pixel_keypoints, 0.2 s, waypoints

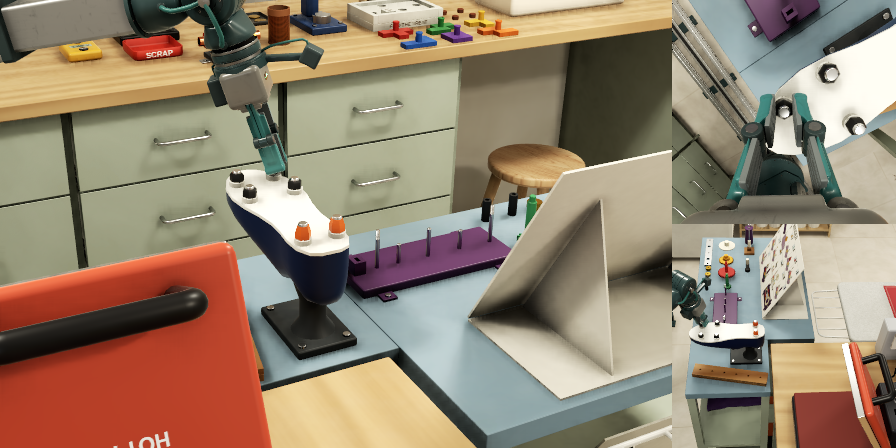R -82 -87 1300, 29 87 39, -6 43 -90, 16. Base. Camera 667, 1 -90 -44

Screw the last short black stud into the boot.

R415269514443398492433404506 B500500500
